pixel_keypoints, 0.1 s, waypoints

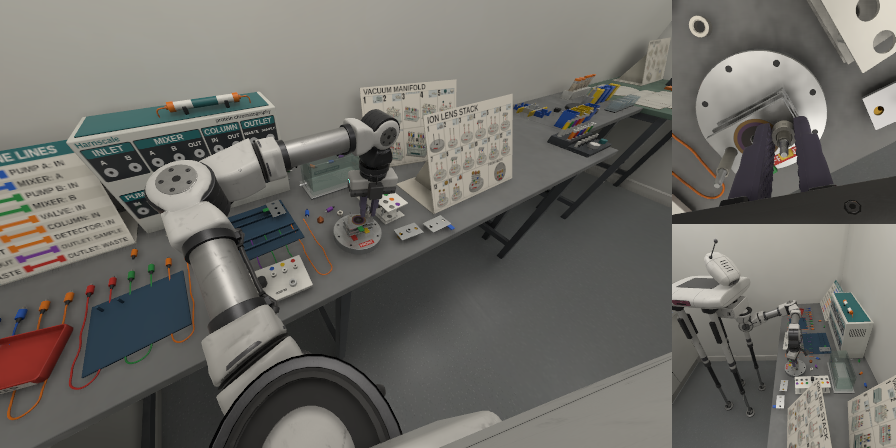R 87 -34 616, 0 70 71, 99 -10 10, 18. Base. Camera 506, 0 -70 -71

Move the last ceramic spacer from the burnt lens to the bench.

R538402449528465457535463455 B500500500
